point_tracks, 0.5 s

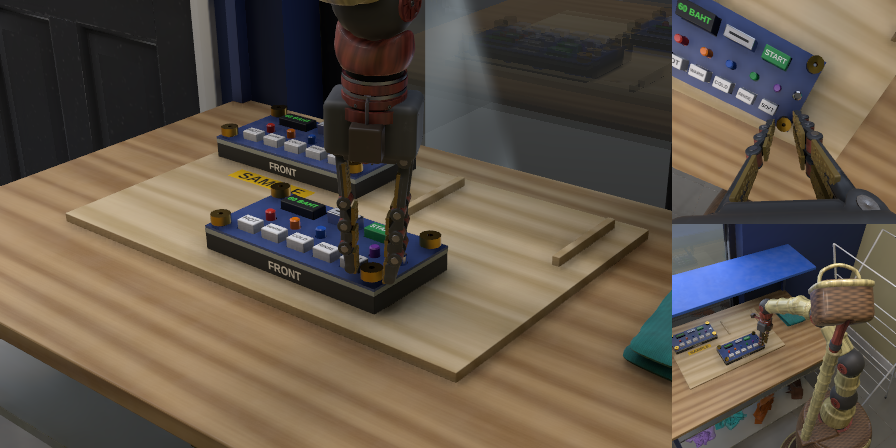R 38 32 1144, 0 88 48, 98 10 -19, 30. Base. Camera 589, -3 -91 -42
0: (372.6, 149.3, 1.086)
1: (348.0, 251.4, 1.148)
2: (394.7, 256.4, 1.139)
base: (0.000, 0.000, 0.000)

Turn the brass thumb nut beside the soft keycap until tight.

0: (372.4, 148.2, 1.085)
1: (355.2, 261.8, 1.127)
2: (387.1, 244.4, 1.158)
